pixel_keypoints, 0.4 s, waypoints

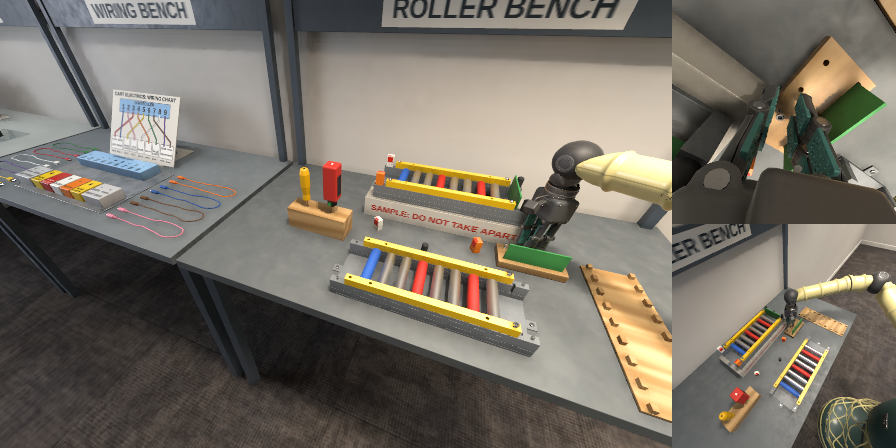R 531 46 738, 0 80 60, 2 60 -80, 22. Base. Camera 541, 0 -80 -61

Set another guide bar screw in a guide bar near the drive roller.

R712475511687522510696537511 B500500500
